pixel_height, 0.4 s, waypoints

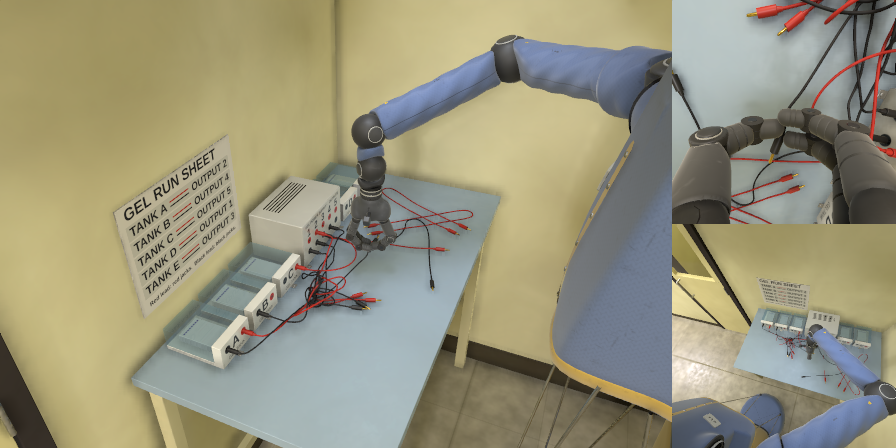R 79 939 1280, 0 100 0, -97 0 26, 0, tips 0 -11 159, 15 2 158, -15 10 160. Base. Camera 1016, -1 55 83, 100 2 0

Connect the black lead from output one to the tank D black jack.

R368229072500510500500t500505497i500498499m500495497 B500500500
